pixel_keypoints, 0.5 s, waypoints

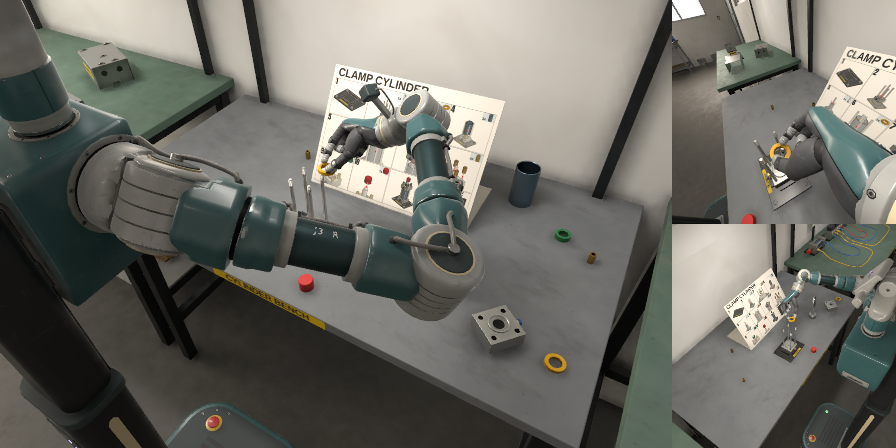R -15 -123 953, -65 67 36, -25 -64 73, 10, tips 15 29 124, 15 63 125, 6 45 63, -10 43 56, -22 42 51. Base. Camera 771, -6 -74 -67

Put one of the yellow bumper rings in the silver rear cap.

R510336526474410521471402513t501506498i501494498m500499500r500500500l501499500 B500500500
